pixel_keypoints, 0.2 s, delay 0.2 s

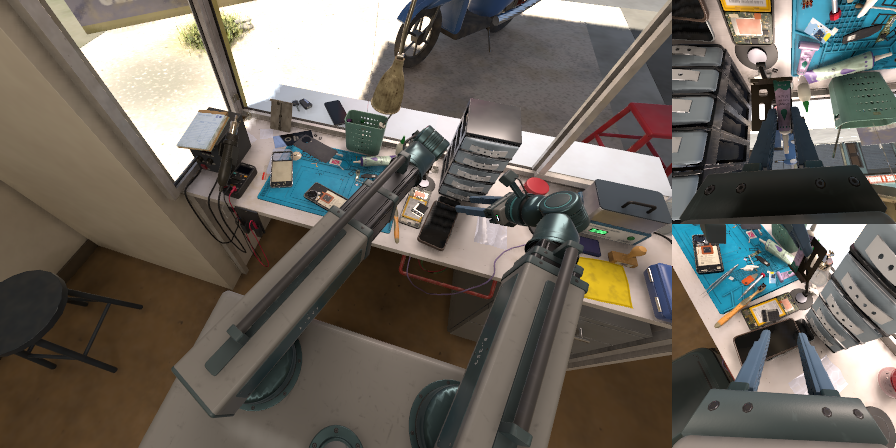R 349 -52 764, -34 -14 93, 83 -51 23, 40. L 253 -212 871, 19 -16 97, -96 -24 15, 20. Camera 761, 0 -54 -84

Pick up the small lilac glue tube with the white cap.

R670474501620471497638467505 L583389483576388481586391483
